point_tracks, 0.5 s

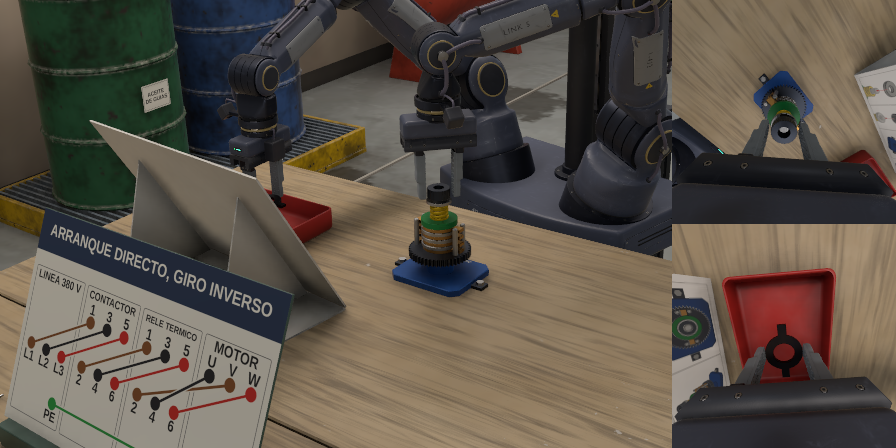R -127 -51 1826, 6 91 41, 64 -35 69, 53. L 161 -55 1586, 6 91 41, -99 9 -6, 43. Base. Camera 759, -6 -91 -41
0: (258.4, 131.6, 1.777)
1: (250.4, 201.6, 1.801)
2: (278.1, 188.2, 1.851)
10: (436.7, 114.7, 1.538)
11: (418.1, 189.8, 1.584)
12: (457.6, 186.3, 1.588)
base: (0.000, 0.000, 0.000)

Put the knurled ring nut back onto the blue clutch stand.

0: (258.2, 131.7, 1.777)
1: (251.9, 200.9, 1.804)
2: (276.5, 188.9, 1.848)
10: (436.2, 114.1, 1.537)
11: (433.5, 195.1, 1.559)
12: (441.1, 180.2, 1.613)
